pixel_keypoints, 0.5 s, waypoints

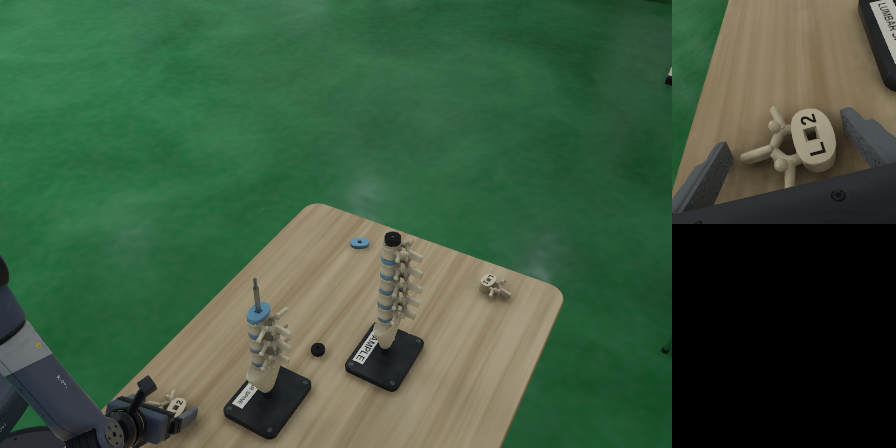R -326 349 1266, 26 0 97, 94 21 -25, 101. Base. Camera 1089, 0 -77 -63

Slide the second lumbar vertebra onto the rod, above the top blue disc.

R296796500310759498353779503 B500500500
